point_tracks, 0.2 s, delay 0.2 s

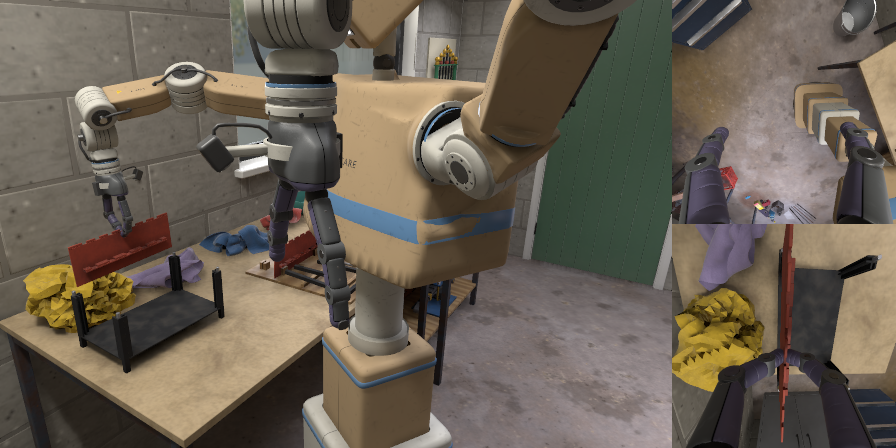R -521 18 1183, 7 94 34, 82 14 -55, 0, tips 0 -6 144, 0 6 145. L -30 49 461, -1 94 34, -45 -30 84, 126, tips 0 75 146, 0 -74 147. Base. Camera 672, 1 -94 -34
0: (109.8, 183.0, 1.142)
1: (118.6, 229.9, 1.189)
2: (123.4, 231.2, 1.178)
3: (0.000, -0.006, 0.144)
4: (0.000, 0.006, 0.145)
10: (301.1, 149.5, 0.420)
11: (276.4, 248.4, 0.522)
12: (337.8, 310.4, 0.399)
13: (0.000, 0.075, 0.146)
14: (0.000, -0.074, 0.147)
base: (0.000, 0.000, 0.000)

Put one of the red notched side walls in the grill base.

0: (109.7, 187.1, 1.146)
1: (118.9, 233.9, 1.192)
2: (123.6, 235.1, 1.181)
3: (0.000, 0.027, 0.119)
4: (0.000, -0.041, 0.101)
10: (301.5, 149.4, 0.420)
11: (276.7, 248.2, 0.522)
12: (338.1, 310.3, 0.399)
